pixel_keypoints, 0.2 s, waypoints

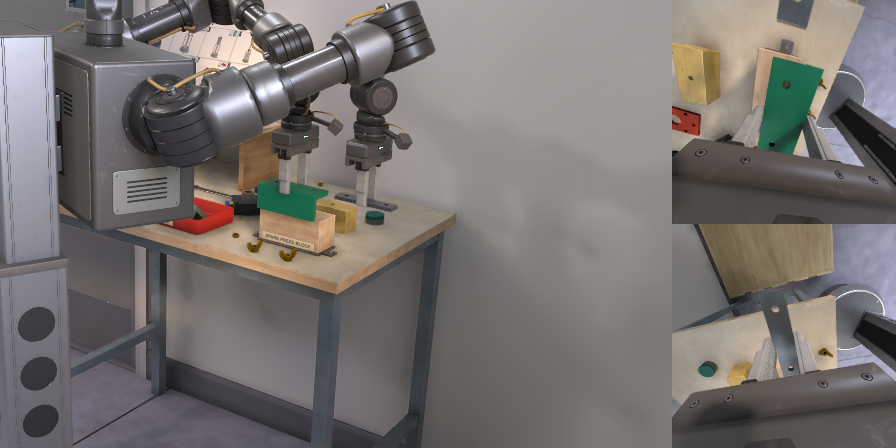R 60 -53 1786, -6 95 31, -51 24 -83, 27. L -88 -82 1850, -6 95 32, -51 24 -83, 55. Base. Camera 649, 7 -95 -32

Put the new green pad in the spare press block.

R533371500532458494526460506 L461364505450453507466443503 B500500500
